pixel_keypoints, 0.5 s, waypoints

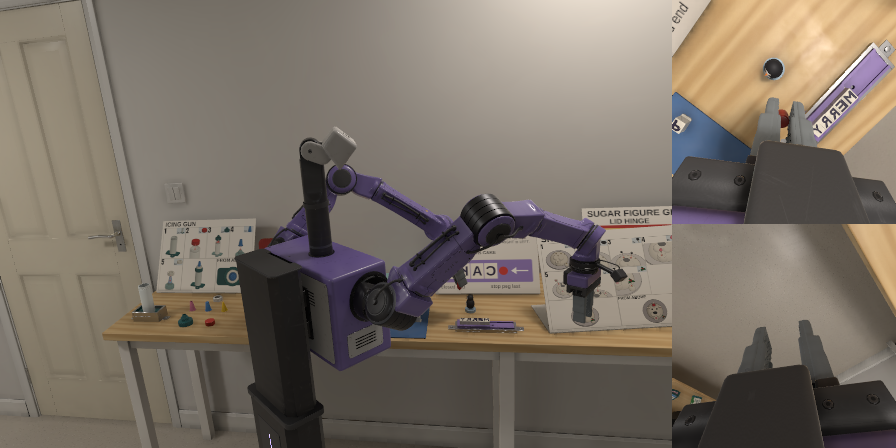R 629 230 1367, 9 95 28, 70 -27 66, 31. L 402 184 1731, 41 83 38, 33 25 -91, 12. Base. Camera 837, -9 -95 -29

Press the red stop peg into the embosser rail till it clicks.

R745568500740639500748627500 L642573467657626457656621451 B500500500
